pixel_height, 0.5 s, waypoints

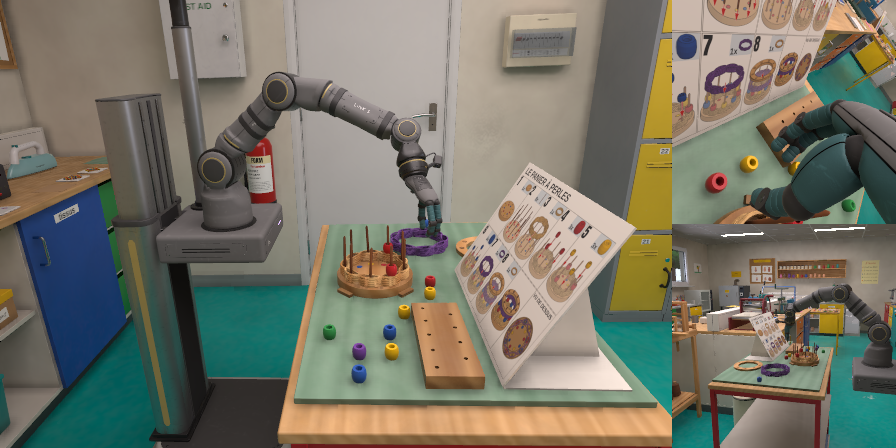R 189 346 935, 1 100 1, 21 1 -98, 36, tips 13 15 104, 20 63 105, 5 64 105. Base. Camera 495, -1 33 94, 100 3 0

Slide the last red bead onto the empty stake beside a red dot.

R430265060500530500501t500500500i500500500m500500499 B500500500
